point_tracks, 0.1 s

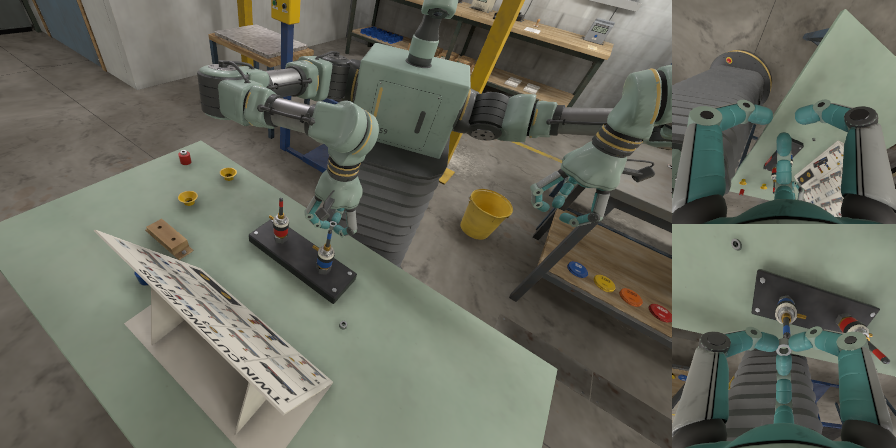R -8 7 694, -13 70 71, -63 -61 49, 13, tips 0 -15 132, 13 7 132, -12 7 132. L 435 -24 628, -14 69 71, 39 70 -60, 29, tips 0 22 133, 19 -11 132, -20 -11 132. Base. Camera 685, 13 -69 -71
0: (339.2, 183.7, 0.609)
1: (336.3, 230.9, 0.686)
2: (327.0, 221.6, 0.702)
3: (0.000, -0.015, 0.132)
4: (0.013, 0.007, 0.132)
5: (-0.012, 0.007, 0.132)
10: (595.8, 161.5, 0.543)
11: (562.2, 219.6, 0.614)
12: (542.5, 203.2, 0.643)
13: (0.000, 0.022, 0.133)
14: (0.019, -0.011, 0.132)
15: (-0.020, -0.011, 0.132)
base: (0.000, 0.000, 0.000)

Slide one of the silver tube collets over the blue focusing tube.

0: (338.2, 184.9, 0.612)
1: (333.4, 229.8, 0.692)
2: (327.9, 224.2, 0.701)
3: (0.000, -0.010, 0.129)
4: (0.004, 0.003, 0.126)
5: (-0.004, 0.002, 0.126)
10: (595.9, 161.9, 0.543)
11: (562.4, 220.0, 0.613)
12: (542.6, 203.6, 0.643)
